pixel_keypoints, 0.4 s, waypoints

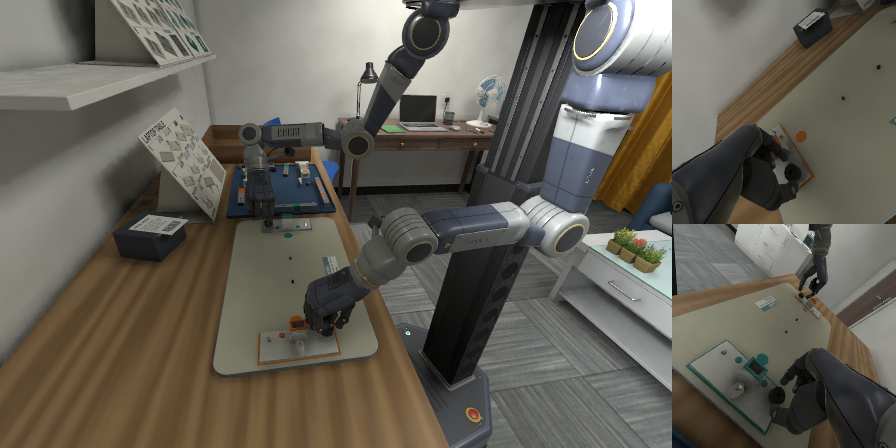R -199 -16 899, -5 86 51, 33 50 -80, 18, tips 15 24 124, 15 70 126, 7 43 74, -10 40 66, -22 39 60. L -17 184 572, -6 85 52, 100 2 8, 18, tips 15 -24 124, 15 -70 126, 7 -44 74, -10 -40 66, -22 -39 59. Base. Camera 1298, 5 -86 -51

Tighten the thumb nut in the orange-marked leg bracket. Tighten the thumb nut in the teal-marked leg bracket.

R429439506426491500438498512t500501500i500500500m500500500r500500500l500500500 L493579516499643531482660491t500500500i500500500m500500500r500501499l500500499 B500500500
